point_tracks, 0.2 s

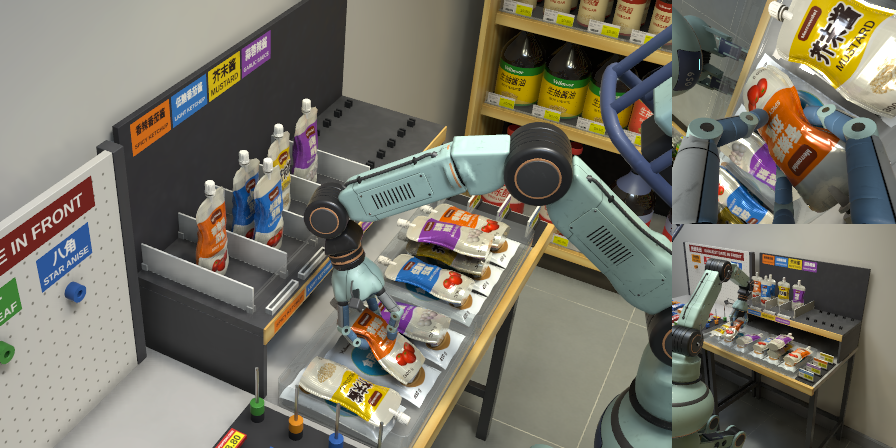R 74 191 1607, 34 85 40, -80 4 60, 47, tips 0 -27 146, 27 14 147, -33 18 147. Base. Camera 1214, 4 -80 -60
0: (354.3, 275.0, 1.559)
1: (392.6, 332.0, 1.587)
2: (361.1, 330.7, 1.627)
3: (0.000, -0.027, 0.146)
4: (0.027, 0.014, 0.147)
5: (-0.033, 0.018, 0.147)
base: (0.000, 0.000, 0.000)

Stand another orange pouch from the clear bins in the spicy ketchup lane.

0: (373.7, 268.8, 1.529)
1: (394.6, 327.7, 1.580)
2: (369.2, 321.6, 1.604)
3: (0.000, -0.026, 0.146)
4: (0.022, 0.013, 0.147)
5: (-0.030, 0.017, 0.146)
